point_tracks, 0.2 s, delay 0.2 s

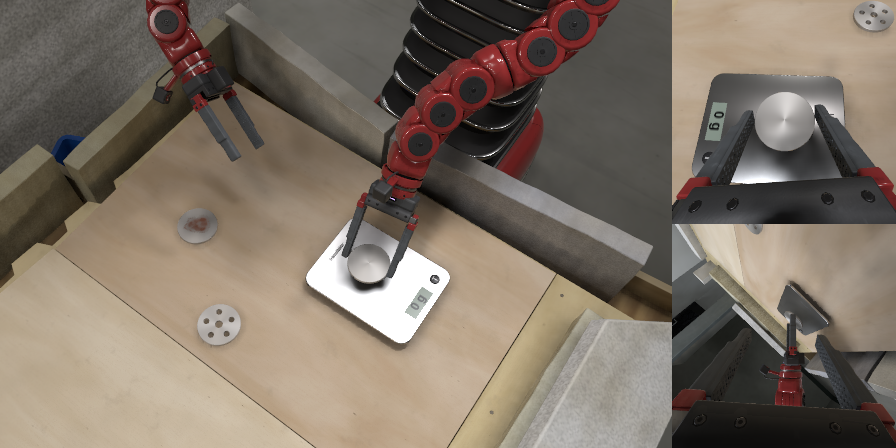R -155 -132 1129, 53 84 12, 33 -33 89, 80. L 58 63 1156, -31 87 38, -89 -40 21, 75. Camera 1106, 1 -49 -87
0: (205.7, 85.2, 1.115)
1: (230.7, 152.9, 1.085)
2: (257.0, 139.7, 1.173)
10: (391.8, 198.4, 1.111)
11: (344.1, 248.0, 1.166)
12: (393.0, 270.5, 1.147)

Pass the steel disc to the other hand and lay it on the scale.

0: (205.7, 85.3, 1.115)
1: (230.8, 152.9, 1.085)
2: (257.0, 139.7, 1.174)
10: (392.4, 207.3, 1.134)
11: (348.0, 256.8, 1.188)
12: (391.1, 276.7, 1.170)
